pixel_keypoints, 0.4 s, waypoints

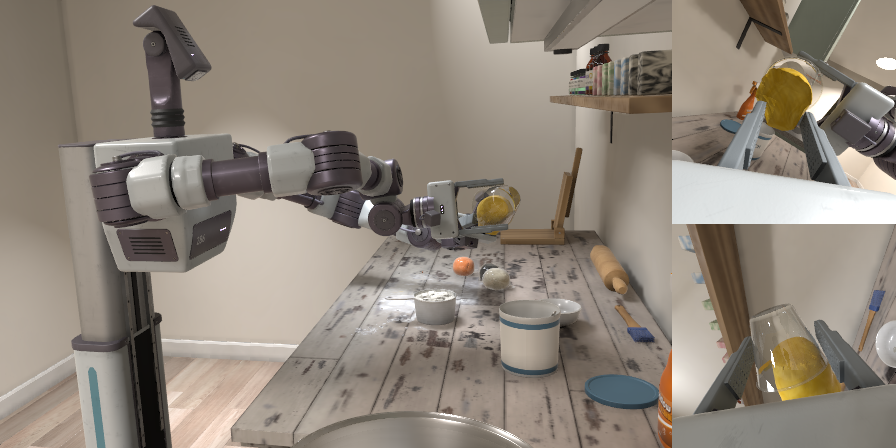R 322 -38 1259, 96 -9 -27, 8 99 -8, 77. L 312 -6 1334, 11 -13 -99, -98 -20 -8, 46. Camera 470, -5 -98 -18

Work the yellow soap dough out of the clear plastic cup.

R602480496665448486664516509 L629479501635483500664493504
